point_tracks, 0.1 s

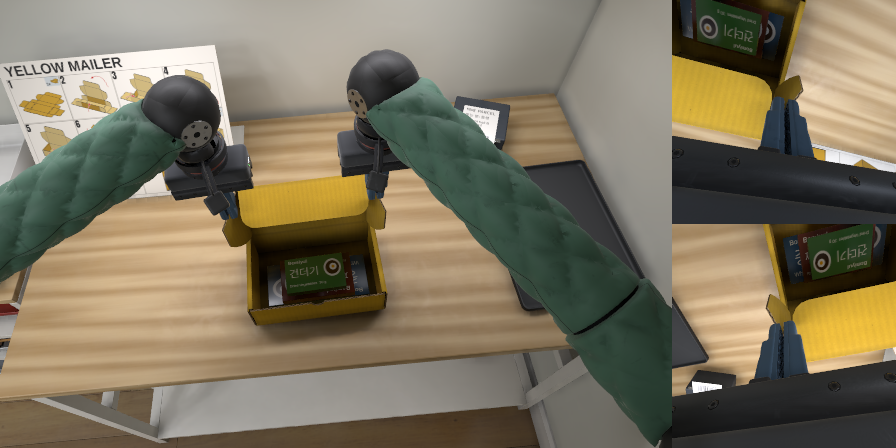R 62 -54 739, 3 53 85, -99 13 -5, 3. L -169 -22 730, 6 52 85, -99 16 -2, 3. Base. Camera 832, -4 -53 -85
0: (378.4, 137.3, 0.637)
1: (381.5, 188.1, 0.739)
2: (367.3, 189.9, 0.738)
10: (203.9, 160.4, 0.628)
11: (220.0, 210.3, 0.730)
12: (234.3, 208.0, 0.730)
base: (0.000, 0.000, 0.000)

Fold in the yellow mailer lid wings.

0: (397.2, 119.5, 0.654)
1: (393.4, 172.3, 0.757)
2: (381.3, 173.5, 0.755)
10: (180.1, 149.6, 0.642)
11: (202.4, 199.7, 0.744)
12: (215.0, 197.5, 0.744)
base: (0.000, 0.000, -0.001)
